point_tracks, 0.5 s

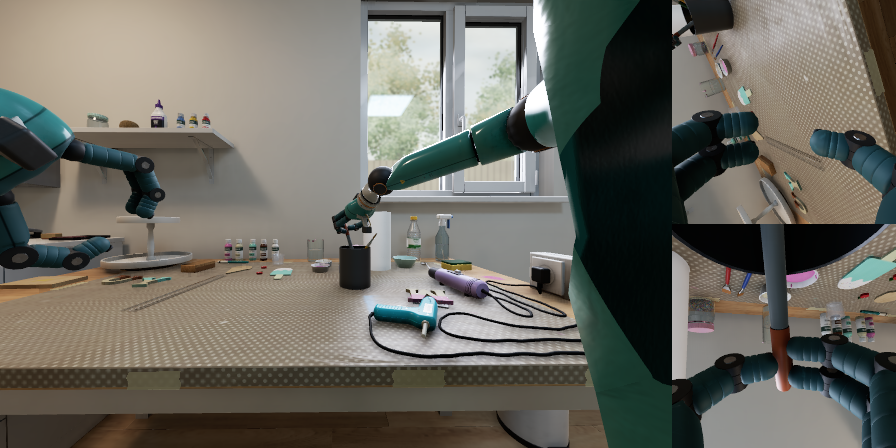R 30 18 735, -36 53 76, -90 -1 -43, 5, tips 0 -13 129, 12 10 131, -12 10 131. L -236 8 255, 21 59 78, -41 77 -48, 34, tips 0 26 130, 12 -25 130, -12 -25 130. Camera 192, 0 -100 -1
0: (360.6, 207.1, 0.644)
1: (347.5, 228.6, 0.741)
2: (340.7, 228.6, 0.730)
3: (0.000, -0.013, 0.129)
4: (0.012, 0.010, 0.131)
5: (-0.012, 0.010, 0.131)
10: (-27.3, 134.5, 0.161)
11: (105.7, 249.4, 0.241)
12: (146.6, 211.7, 0.268)
13: (0.000, 0.026, 0.130)
14: (0.012, -0.025, 0.130)
15: (-0.012, -0.025, 0.130)

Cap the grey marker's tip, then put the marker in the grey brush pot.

0: (364.4, 217.2, 0.627)
1: (349.8, 238.1, 0.722)
2: (344.3, 238.2, 0.714)
3: (0.000, -0.010, 0.127)
4: (0.012, 0.005, 0.128)
5: (-0.012, 0.006, 0.130)
10: (-27.0, 134.7, 0.161)
11: (105.9, 249.5, 0.242)
12: (146.6, 212.0, 0.268)
